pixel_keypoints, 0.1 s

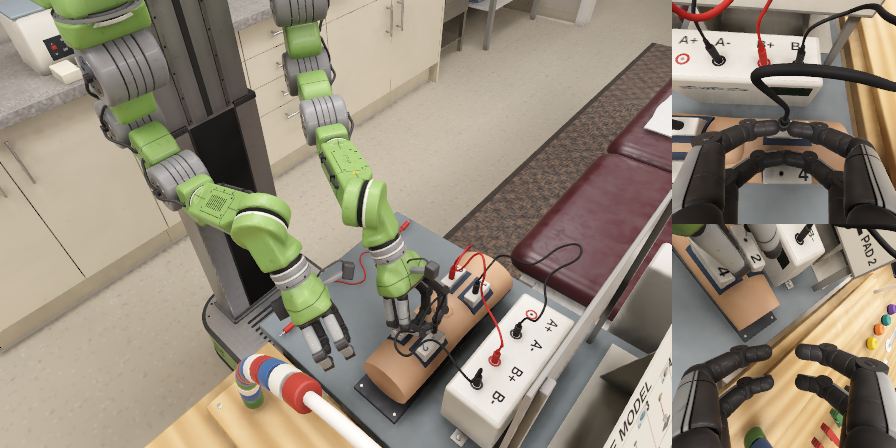R 7 212 734, 47 84 27, 11 24 -96, 22, tips 18 -19 131, 18 19 130, -18 19 130, -18 -19 131. L 161 182 797, 45 86 25, -70 51 -49, 6, tips 18 10 130, 18 -12 131, -18 -5 131, -18 6 132. Base. Camera 1566, -7 -71 -70

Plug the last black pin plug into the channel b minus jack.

R468604500502683497505701503t500500500i500500500m500499500r500501500 L561572506586659508593650504t500495497i501508495m500508496r500490494 B500500500
